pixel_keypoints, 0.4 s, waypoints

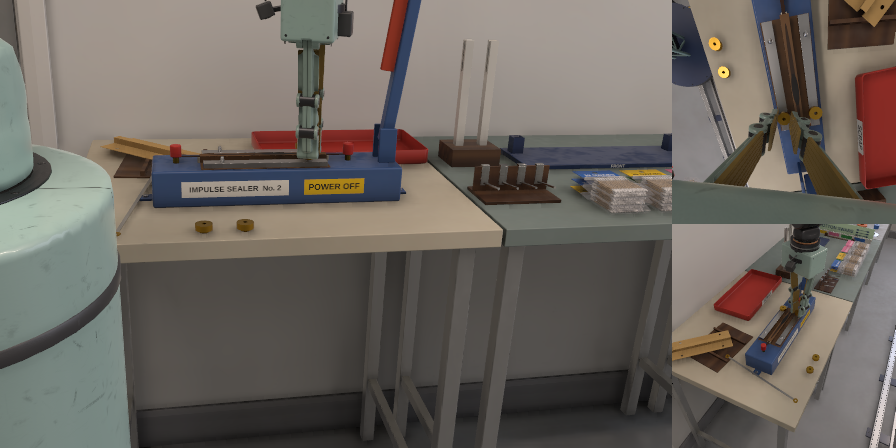R -43 -134 1200, -4 93 36, 11 -35 93, 23. Base. Camera 408, 4 -93 -36

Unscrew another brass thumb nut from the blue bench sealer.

R475261499473376503473368495 B500500500
